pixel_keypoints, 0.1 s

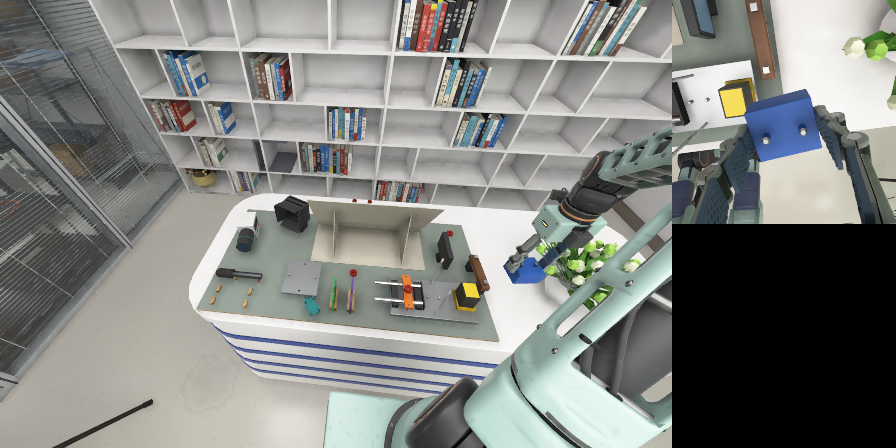R 497 104 656, 1 70 72, 100 -2 1, 65. Base. Camera 787, 0 -70 -72

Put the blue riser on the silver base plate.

R720518497676563501707566492 B500500500
